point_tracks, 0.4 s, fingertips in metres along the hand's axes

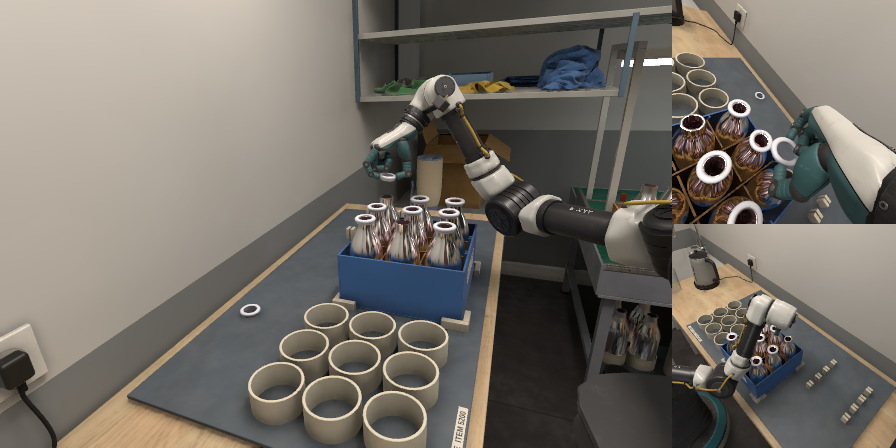R 121 -100 943, -1 98 19, -99 2 -15, 21, tips 16 22 107, 17 73 107, 6 44 72, -10 41 64, -21 40 58. Base. Camera 1409, -5 -93 -36
0: (388.5, 127.5, 0.920)
1: (395.2, 180.1, 0.946)
2: (377.9, 180.1, 0.940)
3 thumb: (0.016, 0.022, 0.107)
4 index: (0.017, 0.073, 0.107)
5 middle: (0.006, 0.044, 0.072)
6 ring: (-0.010, 0.041, 0.064)
7 little: (-0.021, 0.040, 0.058)
base: (0.000, 0.000, 0.000)

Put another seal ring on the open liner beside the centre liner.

0: (394.9, 136.1, 0.819)
1: (406.1, 193.6, 0.849)
2: (387.6, 195.5, 0.840)
3 thumb: (0.016, 0.022, 0.106)
4 index: (0.016, 0.073, 0.107)
6 ring: (-0.010, 0.041, 0.063)
